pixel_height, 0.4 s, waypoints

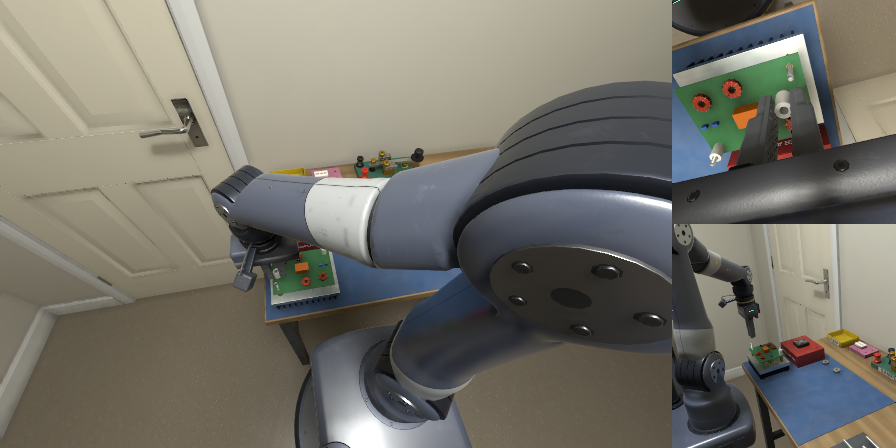R -123 486 247, 0 100 1, -98 0 -19, 13. Base. Camera 624, 0 80 60, 100 0 0

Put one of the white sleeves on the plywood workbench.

R321228122500500500496 B500500500
